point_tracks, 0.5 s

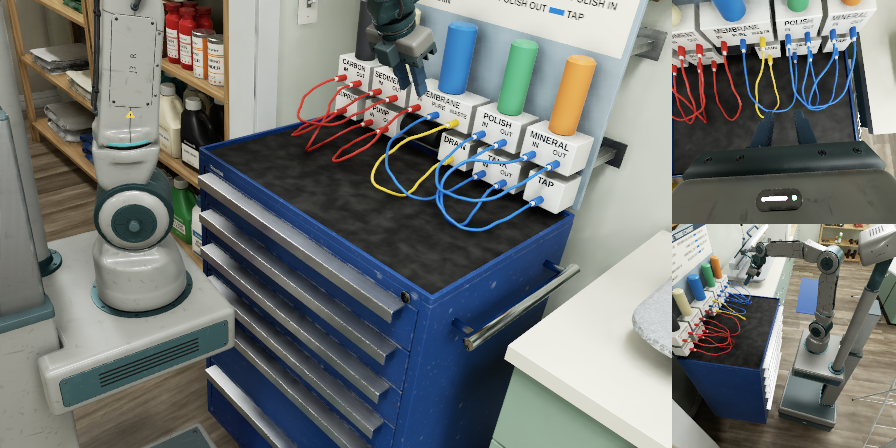R 136 -246 1080, 30 59 75, 67 43 -61, 29. Base. Camera 588, 8 -85 -51
0: (396.2, 27.7, 0.990)
1: (401.3, 80.0, 1.094)
2: (422.1, 87.9, 1.065)
base: (0.000, 0.000, 0.000)

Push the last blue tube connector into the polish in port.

0: (387.3, 21.8, 0.972)
1: (392.9, 75.8, 1.077)
2: (413.8, 83.8, 1.047)
